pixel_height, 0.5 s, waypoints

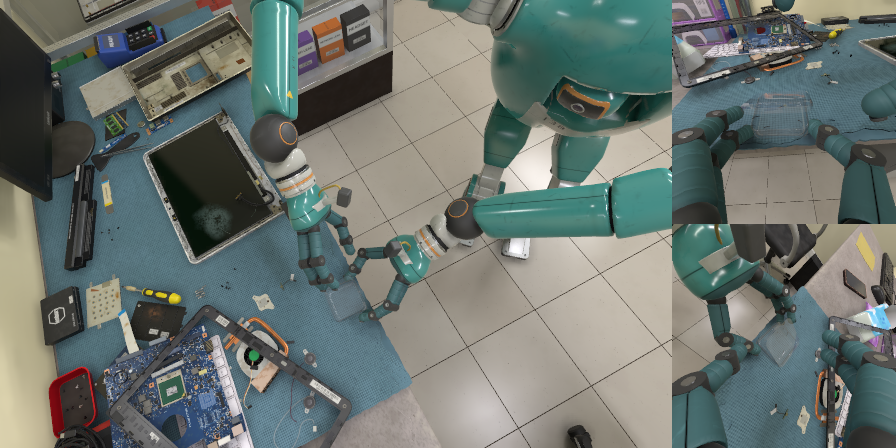R -71 622 203, 33 70 -63, -32 -54 -78, 83, tips 0 -50 145, 12 49 147, -12 49 147. L -44 700 175, -82 42 -40, -39 13 91, 64, tips 0 34 145, 12 -52 147, -12 -41 147. Camera 719, -11 91 41, 99 12 0

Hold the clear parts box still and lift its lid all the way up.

R347291070500498500501t500500501i500500500m500500500 L357290019501499501485t500491498i500500500m500512499
